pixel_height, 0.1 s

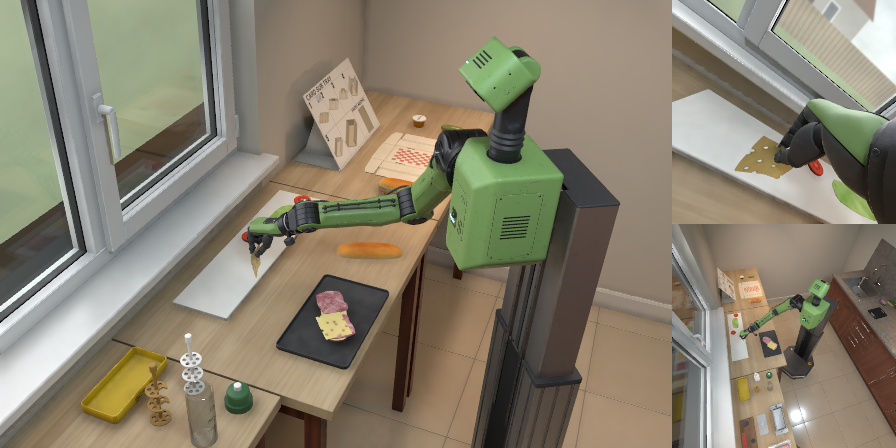R -202 1191 1666, -28 95 13, -87 -31 39, 0, tips 15 37 125, 17 52 126, 6 44 68, -10 41 61. Base. Camera 1281, 1 55 84, 100 -2 0

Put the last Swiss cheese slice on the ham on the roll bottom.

R253245110499499504501t500508497i501492498m500500500r500500501 B500500500
